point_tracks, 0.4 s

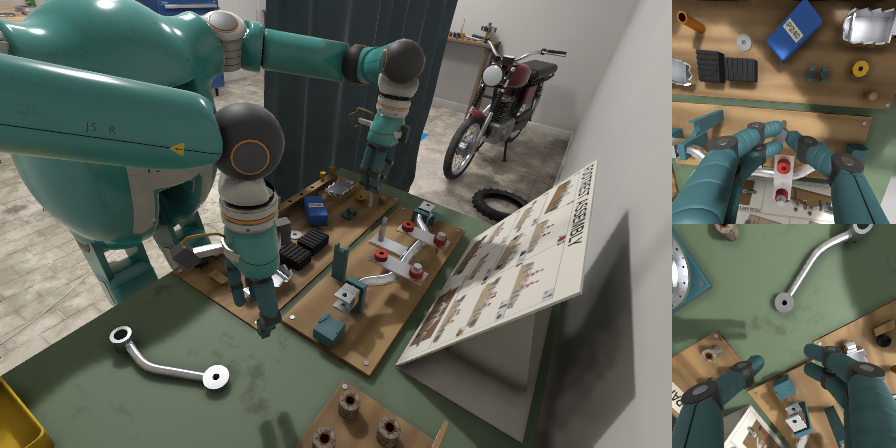R -106 113 481, -9 81 58, -50 -54 68, 43, tips 0 -31 146, 12 29 146, -12 29 147. L 81 -83 753, -15 84 53, 54 -38 75, 2, tips 0 10 144, 12 -10 146, -12 -8 146. Base. Camera 1346, 9 -81 -57
0: (250.3, 236.7, 0.411)
1: (263.3, 326.2, 0.459)
2: (246.4, 292.7, 0.502)
3: (0.000, -0.031, 0.146)
4: (0.012, 0.029, 0.146)
5: (-0.012, 0.029, 0.147)
10: (387.2, 125.9, 0.690)
11: (376.5, 181.2, 0.761)
12: (371.7, 184.4, 0.745)
13: (0.000, 0.010, 0.144)
14: (0.012, -0.010, 0.146)
15: (-0.012, -0.008, 0.146)
base: (0.000, 0.000, 0.000)

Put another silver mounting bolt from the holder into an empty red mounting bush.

0: (250.1, 236.7, 0.411)
1: (263.1, 326.2, 0.459)
2: (246.2, 292.6, 0.502)
10: (427.4, 126.8, 0.652)
11: (413.3, 185.4, 0.722)
12: (409.4, 188.6, 0.707)
13: (0.000, 0.003, 0.142)
14: (0.012, -0.004, 0.144)
15: (-0.012, -0.004, 0.145)
